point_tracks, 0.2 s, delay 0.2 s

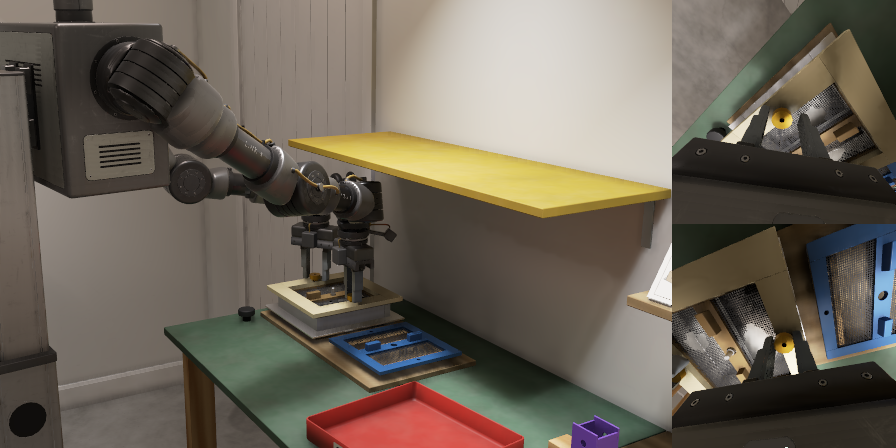R 39 158 1853, 1 97 24, 43 21 -88, 25. L -48 121 2000, 0 97 25, 91 10 -40, 41. Base. Camera 1456, 0 -97 -24
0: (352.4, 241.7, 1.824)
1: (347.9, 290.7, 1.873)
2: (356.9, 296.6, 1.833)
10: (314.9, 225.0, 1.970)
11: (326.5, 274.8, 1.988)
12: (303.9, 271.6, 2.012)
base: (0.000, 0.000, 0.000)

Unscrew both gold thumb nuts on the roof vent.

0: (352.3, 241.9, 1.823)
1: (350.3, 292.5, 1.861)
2: (354.3, 295.2, 1.843)
10: (314.8, 224.6, 1.970)
11: (318.3, 276.6, 1.971)
12: (312.2, 269.2, 2.028)
base: (0.000, 0.000, -0.001)
